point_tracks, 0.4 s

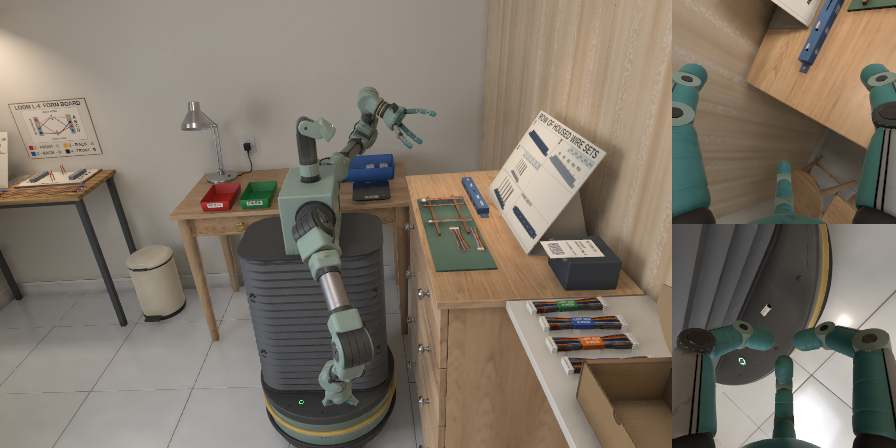R 20 597 1587, 11 57 81, -1 82 -57, 21, tips 0 -19 133, 15 10 133, -16 10 132. L 308 -330 1674, 79 58 -20, -58 61 -54, 142, tips 0 82 147, 71 -41 147, -71 -41 147. Base. Camera 1588, -9 -89 -45
0: (337.0, 385.9, 1.489)
1: (340.7, 389.6, 1.599)
2: (340.7, 401.9, 1.575)
3: (0.000, -0.019, 0.133)
4: (0.015, 0.010, 0.133)
5: (-0.016, 0.010, 0.132)
10: (392.4, 115.2, 1.699)
11: (408.3, 144.1, 1.631)
12: (429.7, 121.7, 1.718)
13: (0.000, 0.082, 0.147)
14: (0.071, -0.041, 0.147)
15: (-0.071, -0.041, 0.147)
base: (0.000, 0.000, 0.000)

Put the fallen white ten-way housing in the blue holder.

0: (332.4, 377.8, 1.578)
1: (335.9, 388.6, 1.676)
2: (335.7, 399.6, 1.646)
10: (392.3, 115.2, 1.699)
11: (408.2, 144.1, 1.631)
12: (429.6, 121.8, 1.718)
